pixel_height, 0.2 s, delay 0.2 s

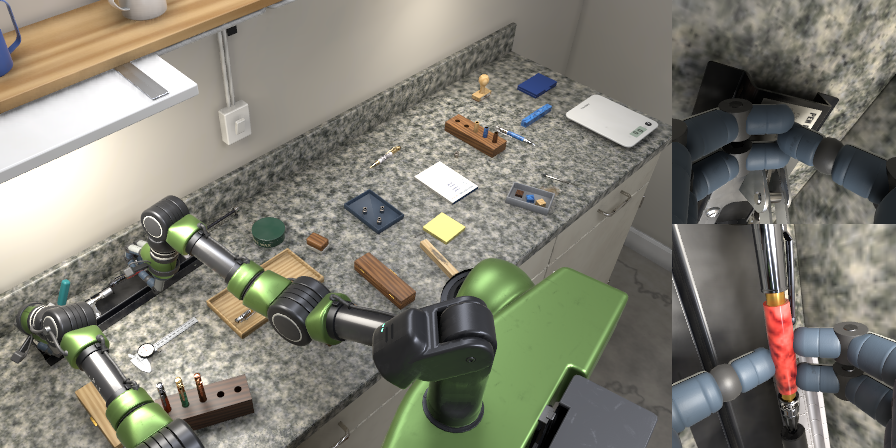R -458 1158 1047, -62 69 37, -45 -70 55, 8, tips 0 -13 129, 12 12 130, -12 12 130. L -623 1179 865, -30 91 30, -86 -39 34, 0, tips 0 5 129, 12 -3 130, -12 -3 129. Base. Camera 1206, 0 70 72, 100 1 0

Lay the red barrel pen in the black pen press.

R138269047500500500492t500509495i500494497m500493496 L044344017499500501500t500499499i500501500m500500500 B500500500
